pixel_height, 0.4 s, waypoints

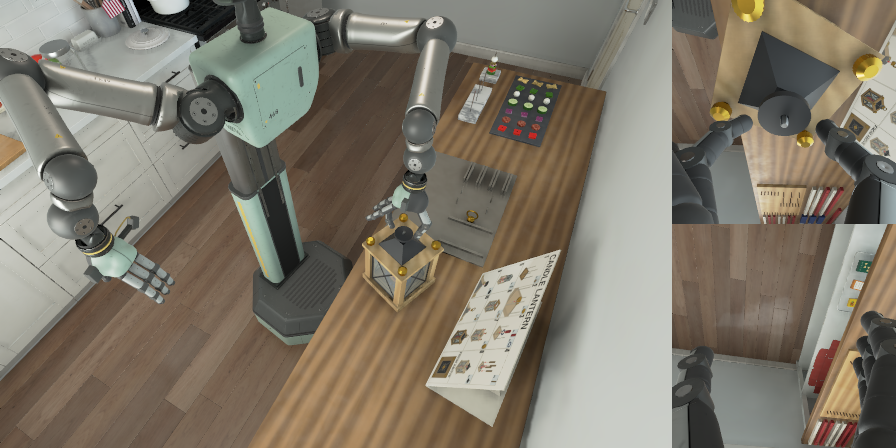R -491 765 437, 0 100 0, 97 -1 -25, 126, tips 0 -75 145, 23 74 147, 0 74 147, -23 74 147. L 136 908 664, -10 98 -17, 86 -1 -51, 57, tips 0 39 145, 23 -102 130, 0 -36 147, -23 -100 131. Base. Camera 1188, -5 80 60, 100 6 0

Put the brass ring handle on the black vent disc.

R133282424i500500500m500500500r500500500 L415215299505480502477t500491500i500499499m500508500r500497497 B500500500
